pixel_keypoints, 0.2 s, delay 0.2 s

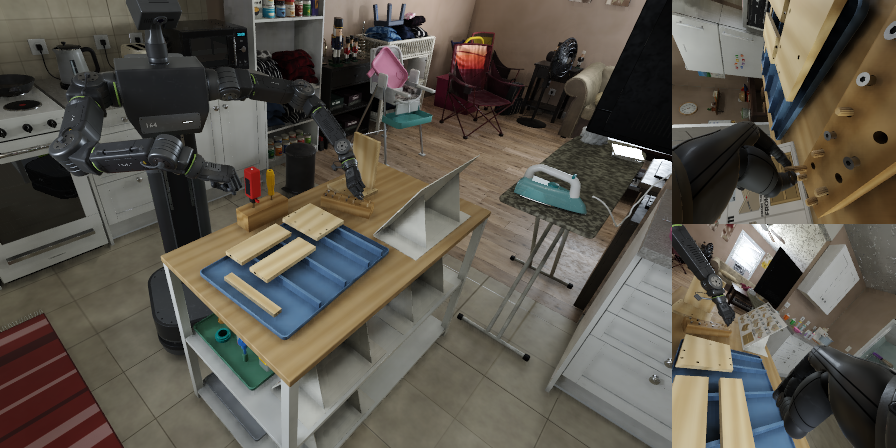R -283 -87 1061, 24 70 67, 95 -30 -3, 0, tips 18 37 67, 15 38 104, 5 37 62, -8 34 56, -19 33 51. L 99 -108 1503, 56 75 35, 22 -55 81, 0, tips 12 -31 104, 13 -49 104, 6 -37 58, -8 -35 51, -18 -34 46. Base. Camera 1646, 7 -82 -57

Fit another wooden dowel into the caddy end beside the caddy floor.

R378399500t500500500i499501500m500499501r500500501l500500500 L510411499527446503527449502t500497499i500503499m500500501r500500500l501501501 B500500500
